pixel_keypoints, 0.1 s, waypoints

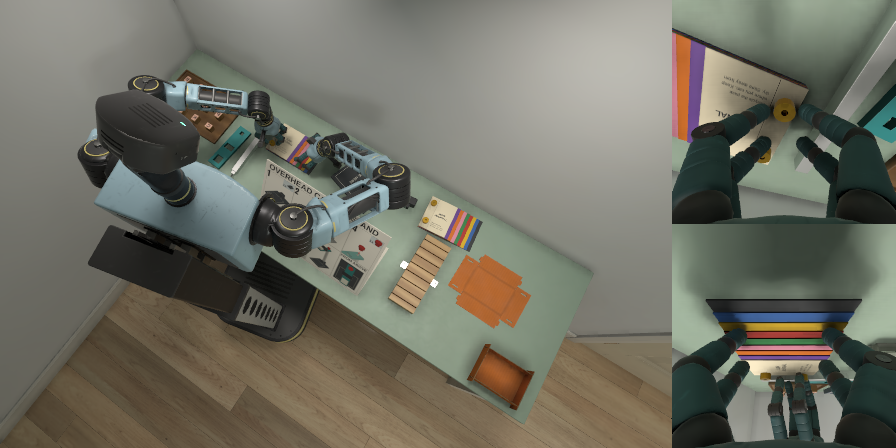R -102 -255 1359, -47 -6 88, -54 81 -24, 69, tips 18 -42 131, 19 43 131, -19 44 131, -19 -44 131. L -227 -314 1373, 3 21 98, -98 -18 7, 26, tips 19 21 131, 19 -21 132, -19 -21 131, -19 21 131. Base. Camera 2009, -2 -30 -95

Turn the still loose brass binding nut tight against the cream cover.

R485388504479379505463410503t501498500i500502500m500500500r500501500 L429346500432368500442371501t500501500i500501500m500500500r500499499 B500500500
